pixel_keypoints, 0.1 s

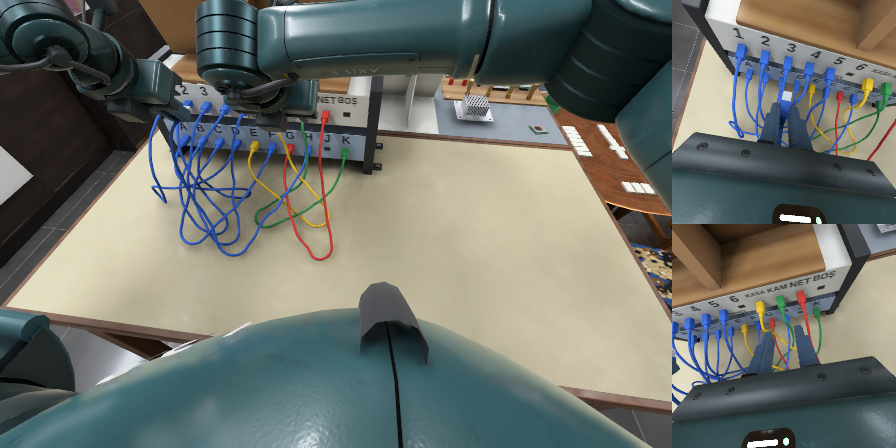R -71 -177 465, 10 -11 99, 99 10 -9, 29. L -266 -185 484, 8 2 100, 99 10 -9, 13. Base. Head 8 52. Camera 461, 0 -62 -79

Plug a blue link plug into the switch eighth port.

R473284430471337450502339450 L310265491368326494357325492 B500500500
